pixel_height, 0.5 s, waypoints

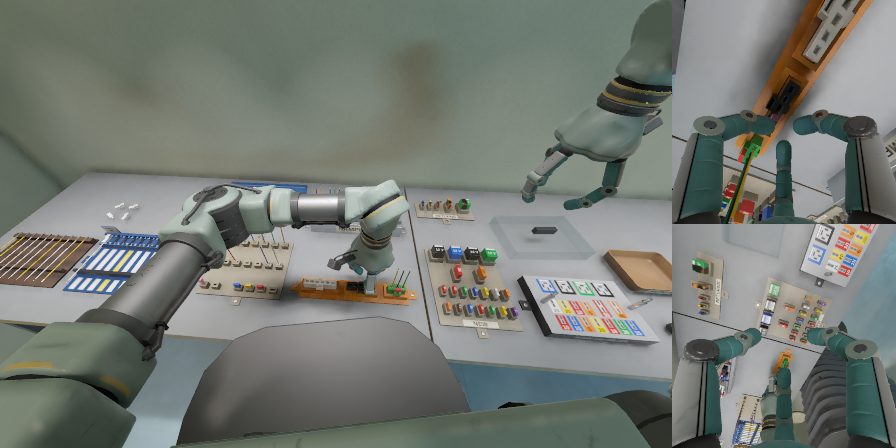R 389 278 327, 0 100 0, -28 0 -96, 58, tips 0 -37 146, 32 19 147, -32 18 147. L 75 511 284, -1 100 -1, -83 0 56, 23, tips 0 20 132, 17 -10 133, -17 -10 132. Base. Camera 567, 0 74 67, 100 0 0

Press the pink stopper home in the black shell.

R547191289t500500500i500500500m500499499 L365277037501502499501t500500500i500500500m499500500 B500500500
